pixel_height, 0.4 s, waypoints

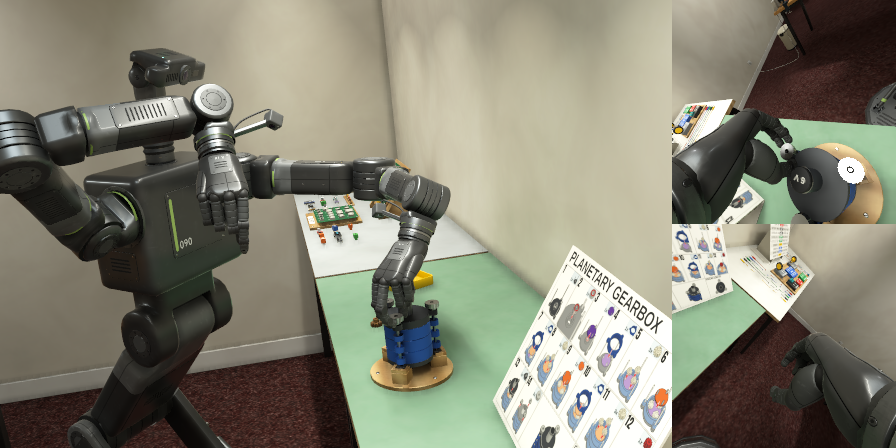R -181 276 1062, 0 100 0, 21 0 -98, 21, tips 15 22 124, 15 72 126, 6 44 74, -10 40 66, -22 39 59. L 49 488 1209, 0 100 1, 68 -1 74, 25, tips 16 -26 125, 25 -65 125, 7 -67 125, -10 -43 56, -22 -42 51. Base. Camera 628, -3 24 97, 99 12 0

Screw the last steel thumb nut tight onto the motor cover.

R241239352500500500499t500500500i500499500m500500500r500500500l500499499 L395314141500418500502t500501500i500498500m500499500r500501502l501501501 B500500500
